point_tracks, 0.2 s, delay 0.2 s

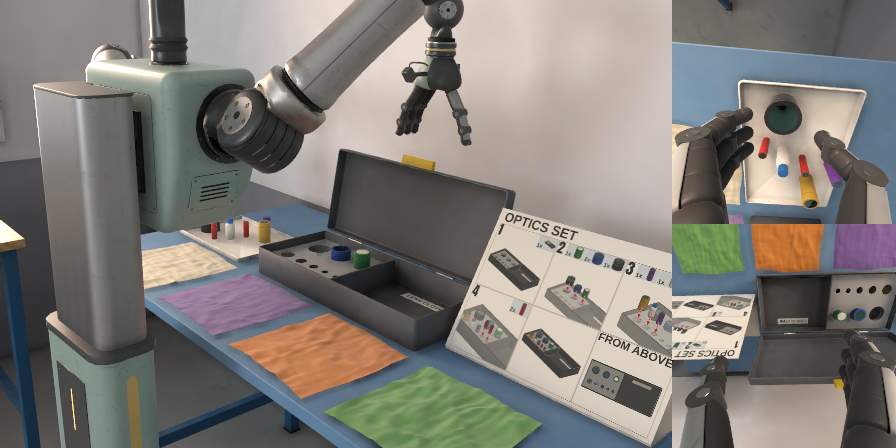R 199 -185 1389, -2 95 30, -69 -23 69, 126, tips 0 -75 145, 23 74 147, 0 74 147, -23 74 147. L -366 -73 2021, -2 95 30, 76 -18 63, 70, tips 0 45 145, 23 -43 146, 0 -43 146, -23 -43 147. Base. Camera 647, 2 -95 -30
0: (438.4, 69.6, 1.353)
1: (464.2, 136.1, 1.339)
2: (406.6, 125.8, 1.440)
3: (0.000, -0.075, 0.145)
4: (0.023, 0.074, 0.147)
5: (0.000, 0.074, 0.147)
6: (-0.023, 0.074, 0.147)
10: (208.0, 157.5, 1.986)
11: (222.5, 195.6, 2.050)
12: (195.5, 200.4, 1.993)
13: (0.000, 0.045, 0.145)
14: (0.023, -0.043, 0.146)
15: (0.000, -0.043, 0.146)
16: (-0.023, -0.043, 0.147)
base: (0.000, 0.000, 0.000)

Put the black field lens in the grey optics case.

0: (438.4, 69.6, 1.353)
1: (464.1, 136.2, 1.339)
2: (406.6, 125.8, 1.440)
10: (207.8, 168.5, 1.995)
11: (222.4, 206.2, 2.059)
12: (195.3, 211.2, 2.002)
13: (0.000, 0.044, 0.145)
15: (0.000, -0.044, 0.146)
